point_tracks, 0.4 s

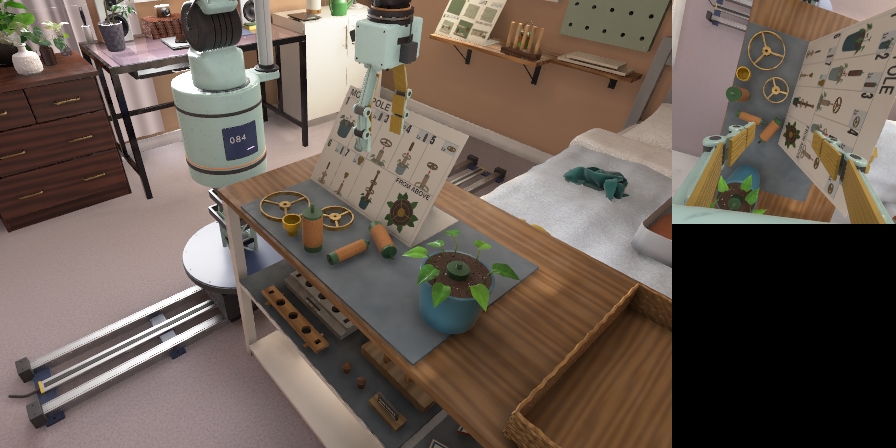R 102 -207 980, -1 80 60, 67 -44 60, 110. Camera 698, 2 -80 -60
0: (384.1, 79.6, 0.907)
1: (361.9, 141.6, 0.941)
2: (396.7, 123.6, 1.018)

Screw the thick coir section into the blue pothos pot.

0: (346.0, 107.7, 0.899)
1: (334.1, 167.6, 0.938)
2: (353.9, 150.5, 1.004)
